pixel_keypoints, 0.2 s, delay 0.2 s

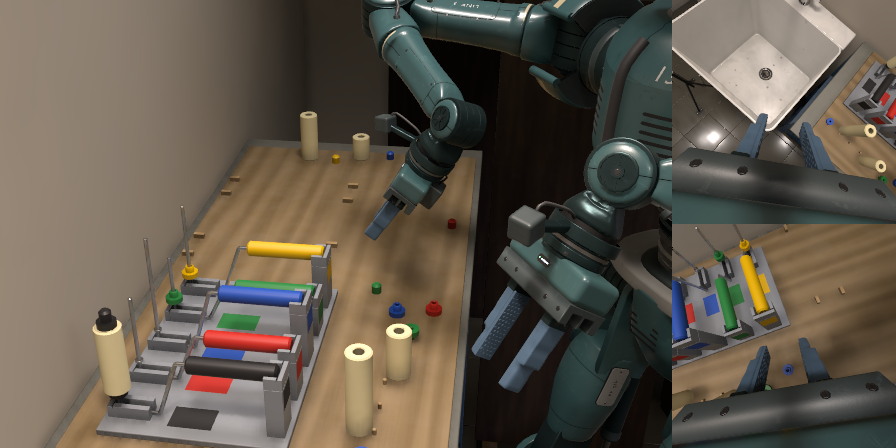R 65 -1 1365, -50 67 55, 31 -45 83, 40. L 156 130 855, -49 84 24, -34 -44 83, 44. Base. Camera 807, -2 -88 -48

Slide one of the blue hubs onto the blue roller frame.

R606494498556580508573553504 L731547500 B500500500
